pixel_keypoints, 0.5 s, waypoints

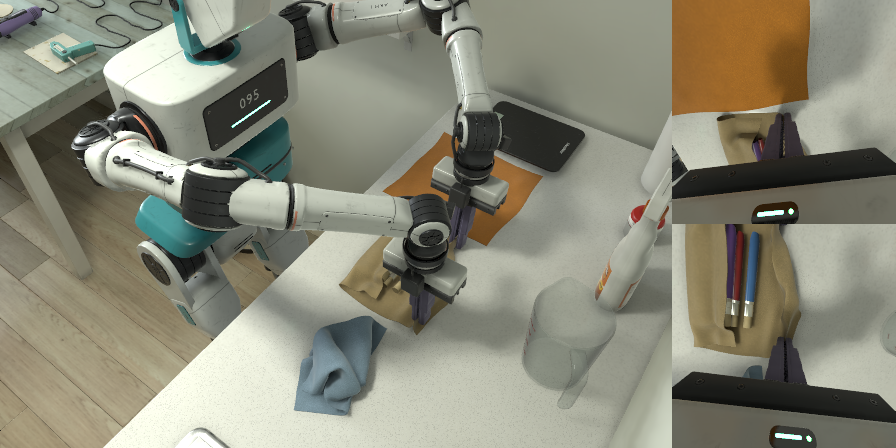R 150 159 1085, 7 64 77, 79 43 -43, 2. L 238 31 1202, 0 71 70, 79 43 -43, 4. Base. Camera 1837, -3 -68 -74

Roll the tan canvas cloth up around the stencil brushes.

R574542480572602479581608480 L623437494622512491614507490 B500500500
